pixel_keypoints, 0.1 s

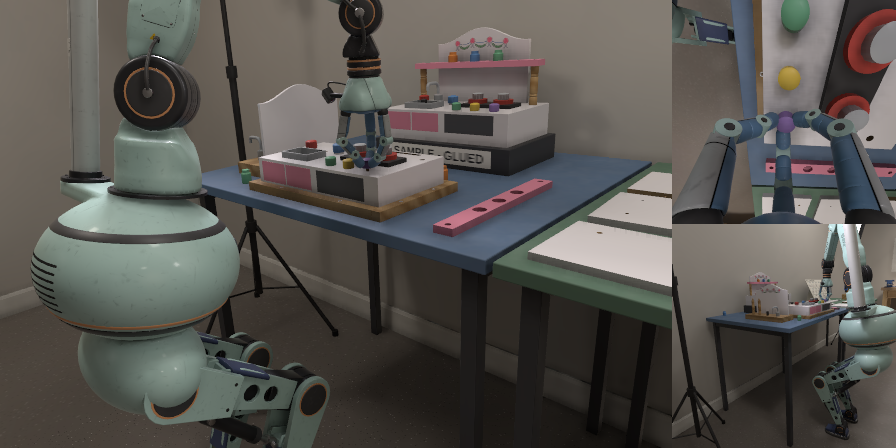R 59 -119 958, 6 94 34, 95 -16 27, 14, tips 0 -14 145, 15 10 146, -11 5 145. Base. Camera 1060, -7 -94 -32

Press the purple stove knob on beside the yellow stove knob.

R528308502521409501541404503t501526483i469475472m531488476
